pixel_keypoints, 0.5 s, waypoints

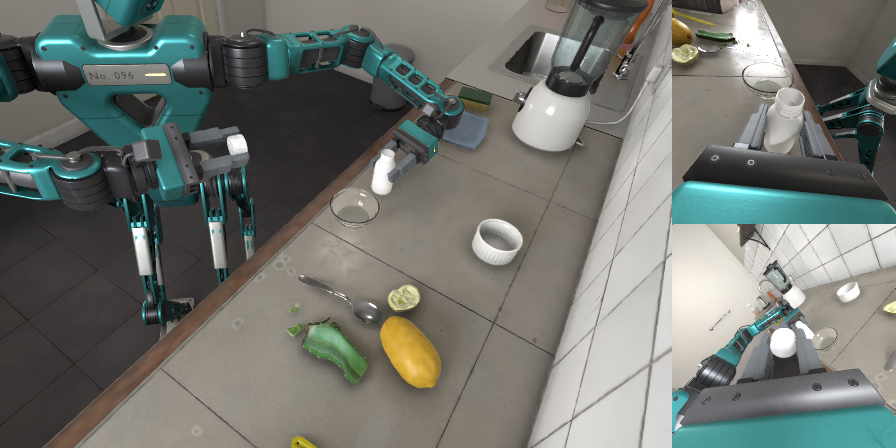R -155 -118 634, 84 -30 45, 39 91 -13, 33. L 109 -123 920, -74 65 -17, -63 -59 51, 45. Camera 638, 6 -68 -73

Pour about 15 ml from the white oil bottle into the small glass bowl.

R319412500394363500404405500 L585367500538407498556427502
